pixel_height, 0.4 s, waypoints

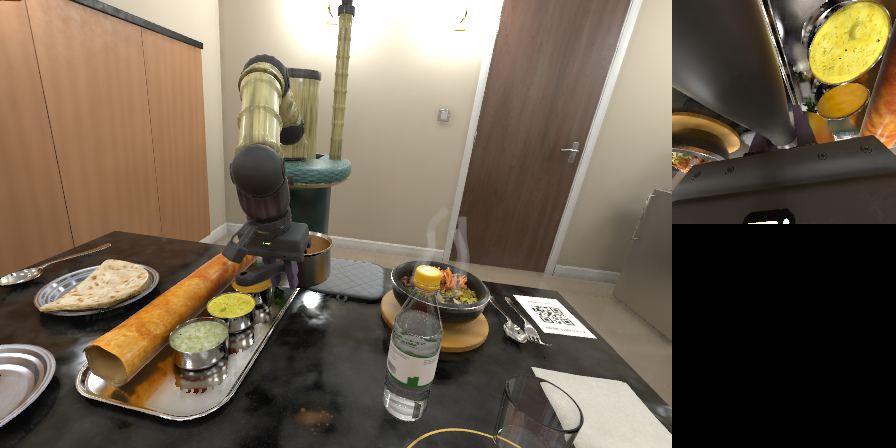R -73 299 533, 15 95 28, -96 7 28, 25. Camera 391, 3 32 95, 100 -8 0

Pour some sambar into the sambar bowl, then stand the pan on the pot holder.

R319263097501500498475
